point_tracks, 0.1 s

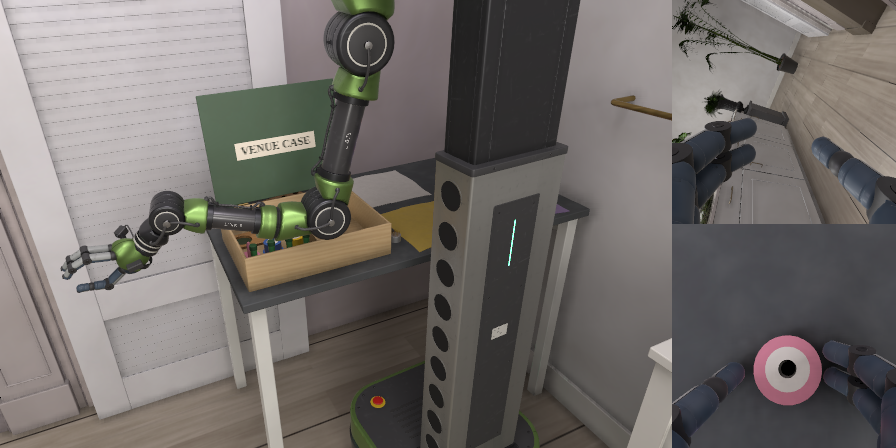R 416 -175 1786, -15 56 82, 93 -20 31, 62, tips 0 -40 145, 12 39 147, -12 39 146. L -544 115 1054, -88 41 -25, 9 65 76, 44, tips 0 31 146, 12 -30 147, -12 -30 146. Base. Camera 715, -4 -88 -46
0: (463.8, 151.3, 1.688)
1: (441.7, 176.0, 1.773)
2: (461.5, 172.0, 1.799)
3: (0.000, -0.040, 0.145)
4: (0.012, 0.039, 0.147)
5: (-0.012, 0.039, 0.146)
10: (131.9, 253.3, 1.084)
11: (83.2, 286.1, 1.078)
12: (68.6, 268.9, 1.030)
13: (0.000, 0.031, 0.146)
14: (0.012, -0.030, 0.147)
15: (-0.012, -0.030, 0.146)
base: (0.000, 0.000, 0.000)

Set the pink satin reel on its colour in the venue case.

0: (463.8, 151.3, 1.688)
1: (442.9, 175.8, 1.775)
2: (460.4, 172.2, 1.797)
3: (0.000, -0.036, 0.145)
4: (0.012, 0.034, 0.147)
5: (-0.012, 0.035, 0.146)
10: (131.9, 253.2, 1.084)
11: (83.3, 286.1, 1.078)
12: (68.6, 268.7, 1.030)
13: (0.000, 0.031, 0.145)
14: (0.012, -0.031, 0.147)
15: (-0.012, -0.031, 0.147)
